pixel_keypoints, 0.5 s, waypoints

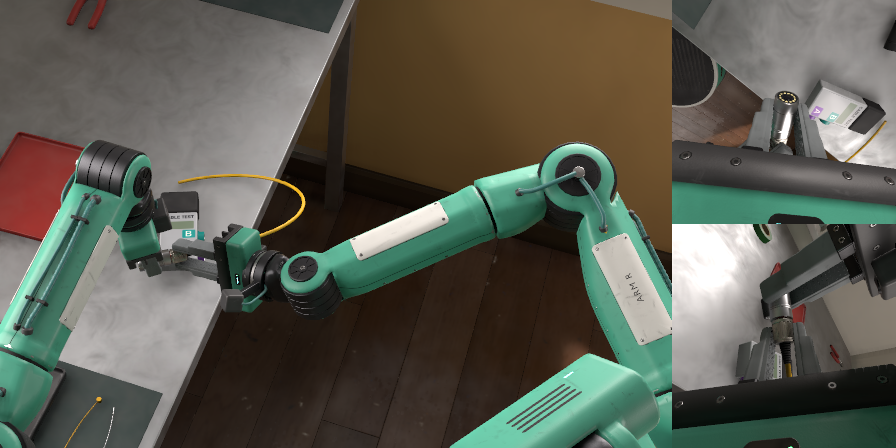R -215 43 1438, -88 -19 45, -8 -86 -51, 19. L -260 49 1426, 6 54 84, -30 -79 53, 22. Camera 1345, 4 -57 -82

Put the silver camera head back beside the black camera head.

R414533492351558495346528506 L296482500314542496317560504
